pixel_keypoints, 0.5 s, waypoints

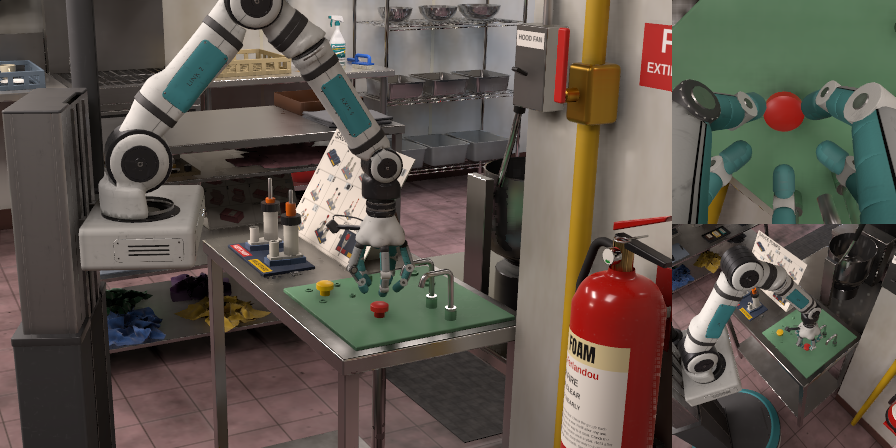R 89 123 1973, 0 96 28, 90 -12 42, 52, tips 0 -34 147, 32 -11 146, 20 28 146, -20 27 147, -32 -10 147. Base. Camera 756, 0 -96 -28

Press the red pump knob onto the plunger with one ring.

R543534507529621508555614505t500506500i495502500m497496500r503496500l505501500 B500500500
